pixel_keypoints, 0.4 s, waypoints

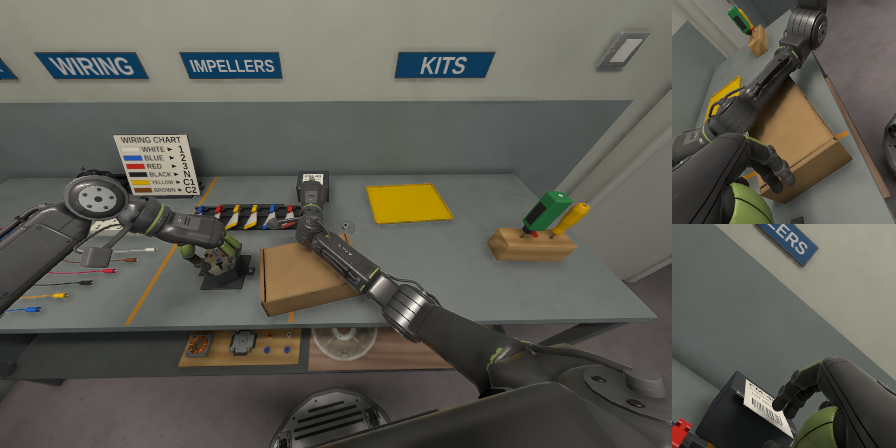R -85 -97 758, -1 -5 100, -2 -100 -5, 28, tips 15 26 124, 23 68 125, 7 69 125, -10 40 66, -21 39 60. L -257 86 490, -1 69 72, -97 18 -18, 32, tips 15 -23 124, 24 -70 125, 6 -71 125, -10 -40 66, -21 -39 60. Base. Head -12 46. Camera 568, 0 -69 -72

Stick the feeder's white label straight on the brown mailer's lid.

R470446537474461531474444532t500500500i500500500r500500500l500500500 L358501501368561499397554502t500500500i500500500m500500500l500500500 B500500500
